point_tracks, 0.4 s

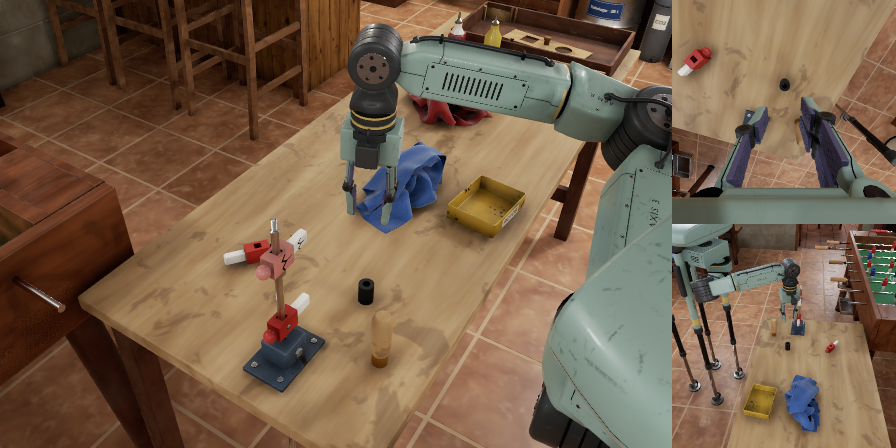R 52 -30 955, 0 76 64, 97 15 -17, 42. Base. Camera 806, 0 -77 -64
0: (371.2, 138.3, 0.877)
1: (348.7, 201.0, 0.960)
2: (387.6, 206.5, 0.949)
base: (0.000, 0.000, 0.000)

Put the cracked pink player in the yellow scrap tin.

0: (360.3, 84.5, 0.805)
1: (337.9, 156.2, 0.890)
2: (378.4, 164.7, 0.873)
